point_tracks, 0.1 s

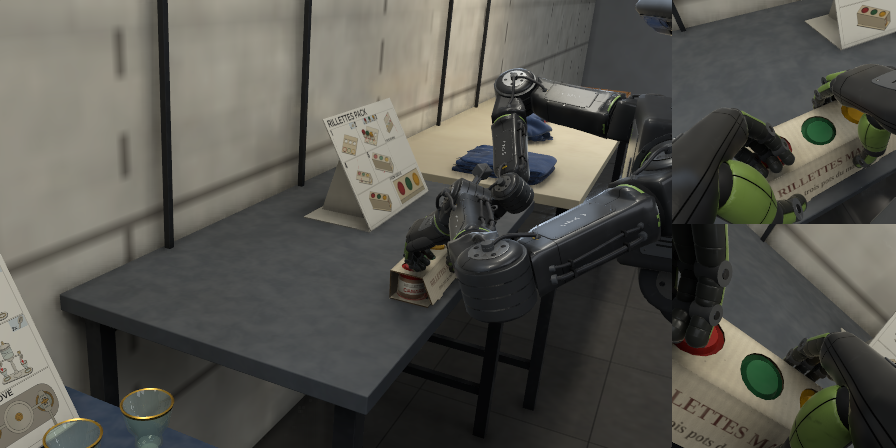R 203 70 1483, -25 87 42, -86 -40 31, 81, tips 15 -2 124, 21 94 125, 4 93 125, -12 94 122, -28 103 103. L 200 67 1360, 30 68 67, 82 17 -55, 29, tips 15 -25 124, 21 -69 125, 4 -69 125, -12 -70 121, -28 -71 109. Base. Camera 1427, 5 -94 -34
0: (449.0, 206.5, 1.432)
1: (452.4, 266.1, 1.467)
2: (409.5, 246.3, 1.498)
3: (0.015, -0.002, 0.124)
4: (0.021, 0.094, 0.125)
5: (0.004, 0.093, 0.125)
6: (-0.012, 0.094, 0.122)
7: (-0.028, 0.103, 0.103)
10: (424.2, 215.0, 1.280)
11: (449.0, 260.0, 1.346)
12: (426.3, 254.9, 1.373)
13: (0.015, -0.025, 0.124)
14: (0.021, -0.069, 0.125)
15: (0.004, -0.069, 0.125)
16: (-0.012, -0.070, 0.121)
17: (-0.028, -0.071, 0.109)
base: (0.000, 0.000, 0.000)

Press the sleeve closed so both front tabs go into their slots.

0: (448.5, 206.7, 1.433)
1: (447.8, 264.5, 1.471)
2: (412.4, 247.7, 1.497)
3: (0.015, 0.006, 0.124)
4: (0.020, 0.084, 0.125)
5: (0.004, 0.083, 0.124)
6: (-0.013, 0.090, 0.121)
7: (-0.029, 0.107, 0.100)
10: (424.3, 215.0, 1.280)
11: (449.1, 260.0, 1.346)
12: (426.4, 254.9, 1.373)
17: (-0.028, -0.070, 0.110)
